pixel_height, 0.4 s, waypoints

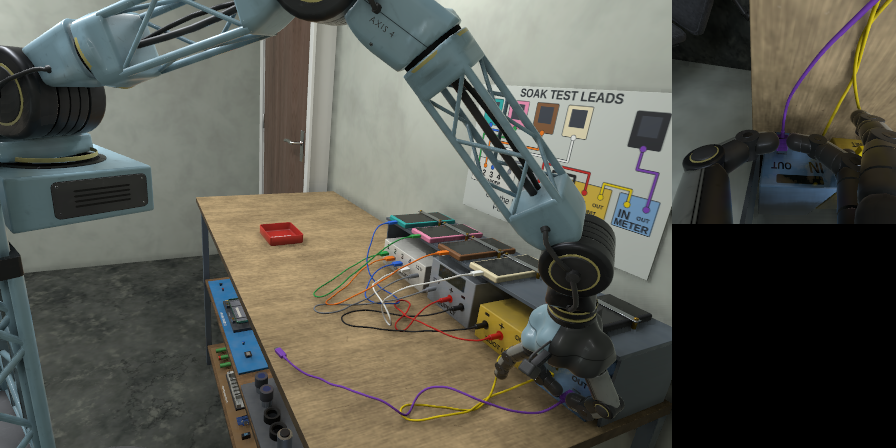R 391 448 545, 26 95 19, -50 -3 87, 8, tips 0 -18 158, 30 95 176, 0 13 161, -30 95 176. Base. Camera 489, 2 32 95, 100 -7 0

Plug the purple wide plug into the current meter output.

R564396040500500500492t500513492i500500500m500480488r500500500 B500500500
